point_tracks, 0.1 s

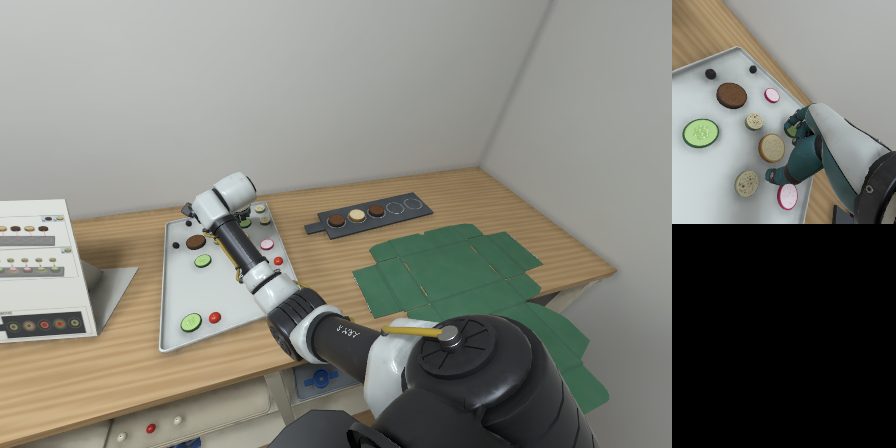R -290 18 763, -3 74 67, -50 -59 63, 50, tips 15 2 124, 15 92 126, 6 44 74, -10 40 66, -22 39 60. Base. Head -46 40. Camera 586, 3 -74 -67
0: (225.7, 195.7, 0.683)
1: (239.2, 236.5, 0.741)
2: (232.9, 222.0, 0.785)
3: (0.015, 0.002, 0.124)
4: (0.015, 0.092, 0.126)
5: (0.006, 0.044, 0.074)
6: (-0.010, 0.040, 0.066)
7: (-0.022, 0.039, 0.060)
base: (0.000, 0.000, 0.000)
head: (-0.809, 0.701)

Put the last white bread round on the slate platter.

0: (225.8, 195.8, 0.683)
1: (239.4, 236.7, 0.741)
2: (233.0, 222.0, 0.786)
3: (0.015, 0.001, 0.124)
4: (0.015, 0.093, 0.125)
7: (-0.021, 0.039, 0.060)
